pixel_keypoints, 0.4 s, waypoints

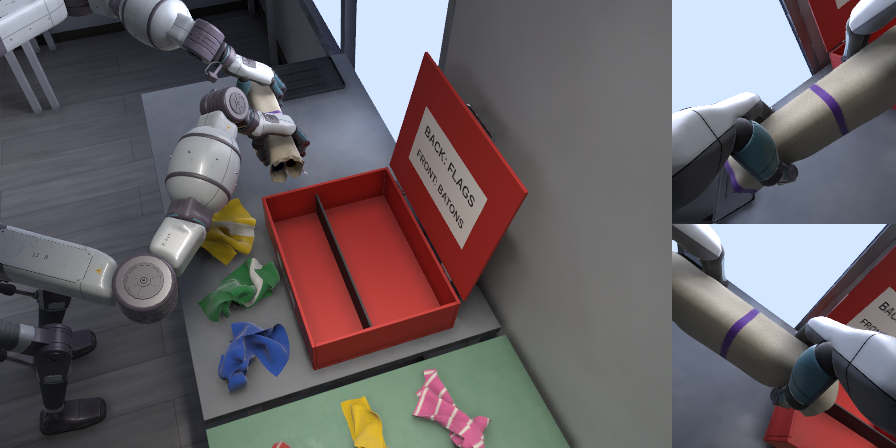R -145 -178 1522, 3 61 79, 92 -33 22, 54, tips 22 21 153, 30 97 154, 6 95 154. L -209 -329 1643, 3 62 79, -97 22 -13, 55, tips 22 -20 153, 30 -97 154, 6 -96 155. Base. Camera 1254, 0 -63 -78

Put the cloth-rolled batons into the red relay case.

R439345500433401501454391499t501516498i500488499m500496499 L419272500414327500435321499t501484498i500512498m500505499 B500436500
